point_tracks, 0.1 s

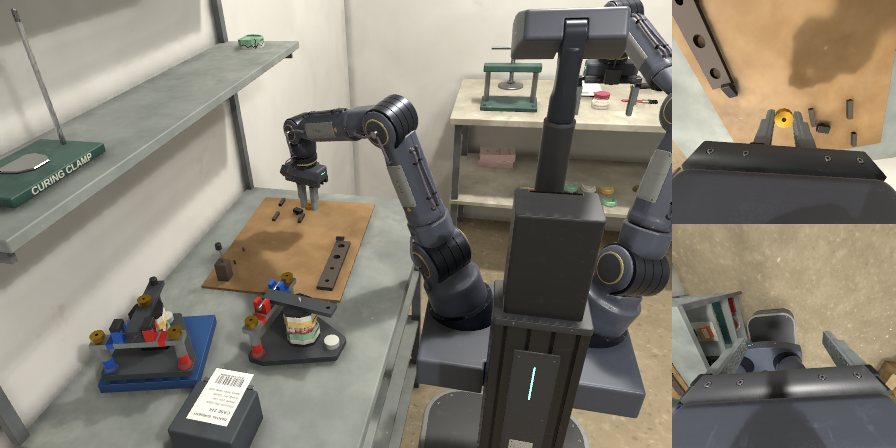R 666 -285 1292, 7 85 52, 96 8 -26, 110. L -74 -55 1432, 7 84 53, -84 -24 49, 25. Base. Camera 799, -7 -85 -53
0: (611.2, 60.4, 1.229)
1: (573.2, 108.4, 1.310)
2: (630.2, 109.6, 1.275)
10: (303.9, 164.0, 1.368)
11: (301.8, 201.4, 1.443)
12: (315.0, 205.0, 1.421)
base: (0.000, 0.000, 0.000)

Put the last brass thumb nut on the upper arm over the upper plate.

0: (611.4, 60.4, 1.229)
1: (573.3, 108.4, 1.309)
2: (630.3, 109.6, 1.275)
10: (302.4, 167.5, 1.310)
11: (300.1, 207.7, 1.379)
12: (314.0, 209.0, 1.368)
